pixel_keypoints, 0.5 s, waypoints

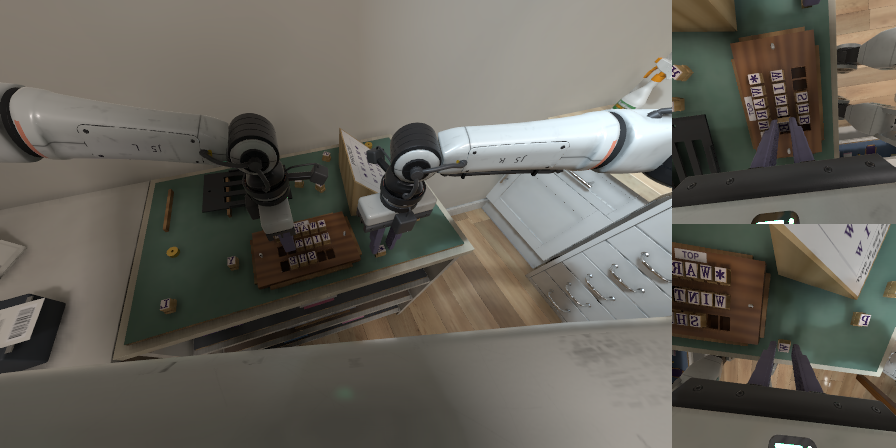R 106 49 518, 0 56 83, 96 -24 16, 29. L -109 39 512, 0 56 83, 29 79 -53, 20. Base. Head -5 56. Camera 511, 0 -56 -83

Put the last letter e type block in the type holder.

R553491532537538529550532524 L442487543455546528451517542
